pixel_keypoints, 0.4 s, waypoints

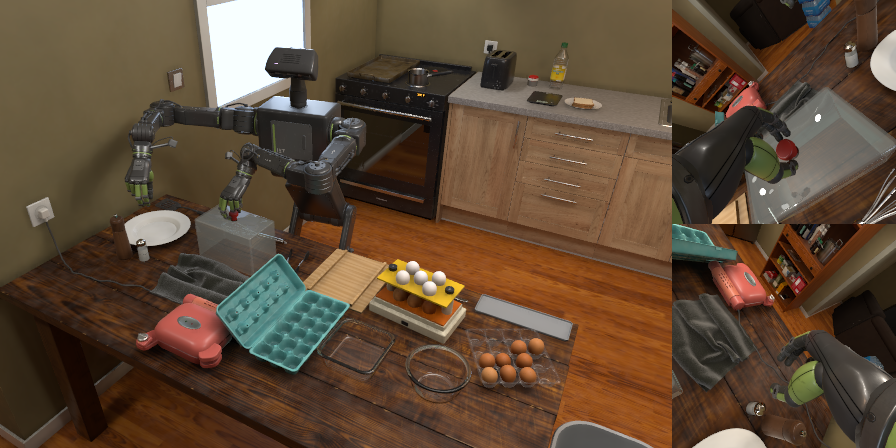R -637 -84 1805, 0 86 51, -2 51 -86, 36, tips 15 21 124, 24 72 125, 6 72 125, -10 41 66, -21 39 60. L -368 -40 1902, 0 86 52, 59 -42 69, 38, tips 15 -20 124, 24 -74 125, 6 -73 125, -10 -40 66, -21 -39 59. Base. Camera 1910, 1 -86 -52

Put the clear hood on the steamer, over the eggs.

R306414500316455503310469498t499500500i500500500m500500500l501500500 L393437499402478498392486501t500495500i500505500m500505500r500500500l500500500 B500500500
